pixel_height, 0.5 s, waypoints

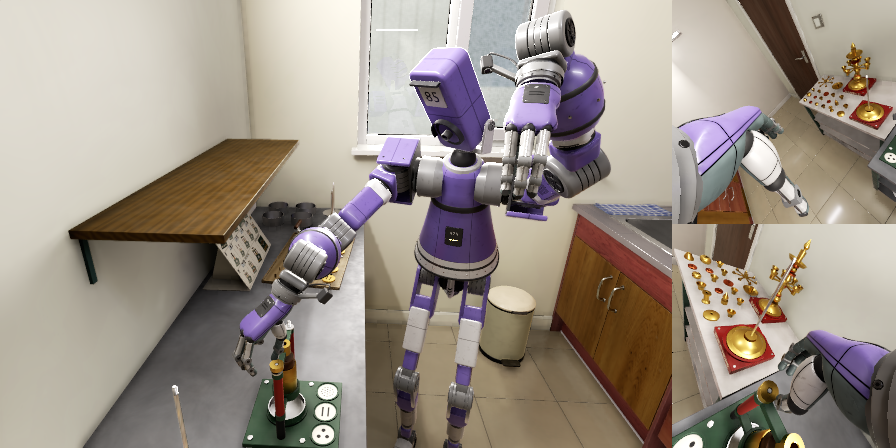R -141 565 639, -1 100 0, -85 -1 -53, 36, tips 9 24 123, 24 75 125, 6 75 126, -10 41 66. L 268 163 587, 0 100 0, 39 0 92, 96, tips 15 12 123, 21 -106 124, 4 -106 125, -13 -107 122. Base. Camera 783, 0 38 93, 100 0 0

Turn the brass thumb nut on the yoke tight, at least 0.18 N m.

R270363219500500500509t506491502i500500500m500501500r500500499 L511177620500500500500 B500500500
